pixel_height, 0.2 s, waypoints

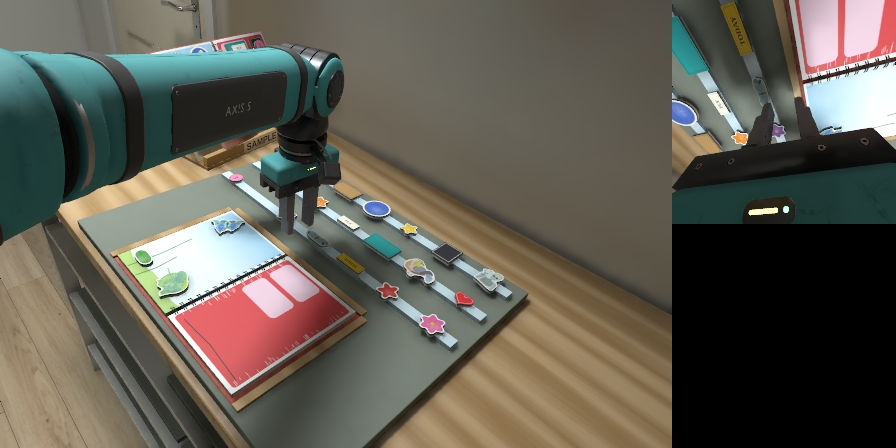R -24 424 586, -1 100 0, -74 -1 -67, 30. Camera 492, 5 59 81, 100 -9 0

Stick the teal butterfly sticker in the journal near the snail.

R317225056500499499500
